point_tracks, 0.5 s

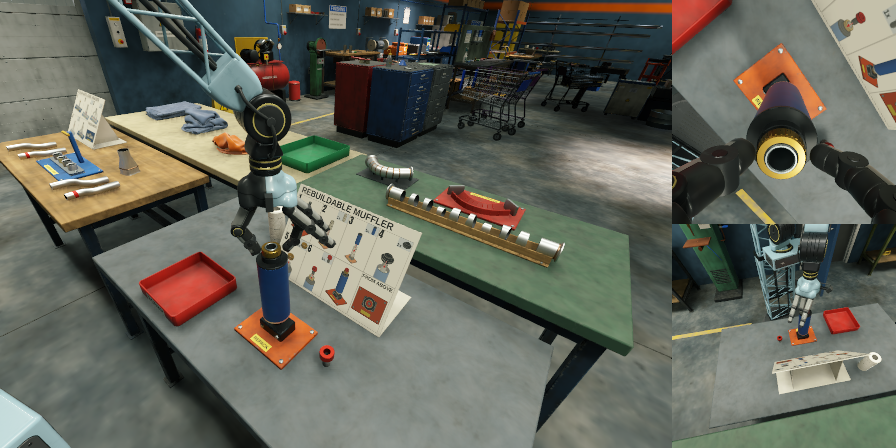R -141 45 682, -5 84 54, 97 -8 22, 46, tips 0 -36 176, 30 124 157, 0 32 178, -30 125 157. Base. Camera 702, 4 -84 -54
0: (267.2, 195.0, 0.616)
1: (255.6, 244.9, 0.675)
2: (285.9, 242.0, 0.689)
3: (0.000, -0.036, 0.176)
4: (0.030, 0.124, 0.157)
5: (0.000, 0.032, 0.178)
6: (-0.030, 0.125, 0.157)
base: (0.000, 0.000, 0.000)

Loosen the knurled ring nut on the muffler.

0: (266.4, 195.0, 0.616)
1: (261.1, 236.9, 0.701)
2: (280.2, 250.5, 0.662)
3: (0.000, -0.037, 0.176)
4: (0.030, 0.125, 0.157)
5: (0.000, 0.035, 0.178)
6: (-0.030, 0.124, 0.157)
